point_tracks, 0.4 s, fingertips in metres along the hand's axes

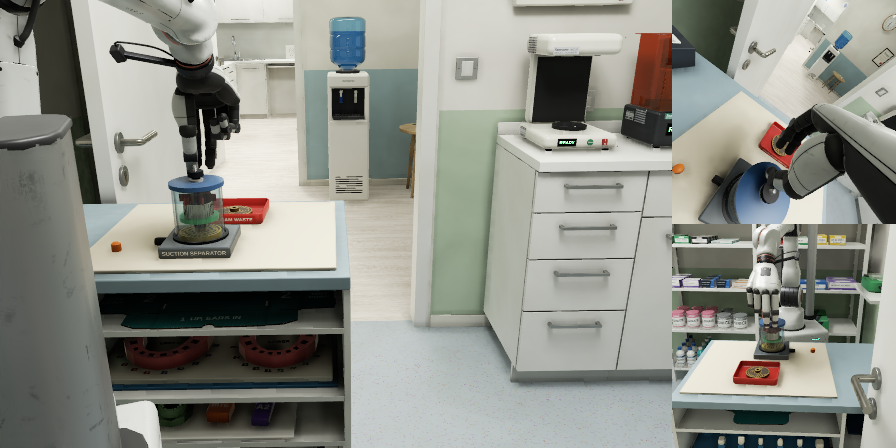R -260 -119 1096, 1 95 31, -4 -31 95, 40, tips 30 37 176, 34 99 178, 8 99 178, -14 57 94, -30 55 85. Base. Camera 397, -1 -95 -32
0: (193.7, 96.7, 1.059)
1: (196.0, 164.1, 1.067)
2: (202.0, 157.6, 1.125)
3 thumb: (0.030, 0.037, 0.176)
4 index: (0.034, 0.099, 0.178)
5 middle: (0.008, 0.099, 0.178)
6 ring: (-0.014, 0.057, 0.094)
7 little: (-0.030, 0.055, 0.085)
base: (0.000, 0.000, 0.000)

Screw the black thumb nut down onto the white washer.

0: (197.9, 98.1, 1.026)
1: (200.6, 167.7, 1.035)
2: (206.4, 160.4, 1.094)
3 thumb: (0.018, 0.035, 0.176)
7 little: (-0.030, 0.055, 0.084)
base: (0.000, 0.000, -0.001)
